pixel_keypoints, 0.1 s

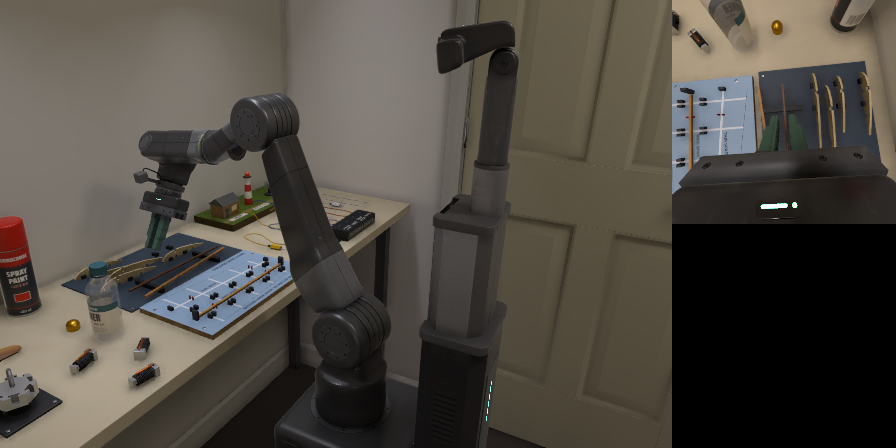R -436 48 1275, -25 96 -7, -86 -19 47, 13. Base. Camera 617, 1 -93 -37

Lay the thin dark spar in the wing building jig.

R333460504 B500500500
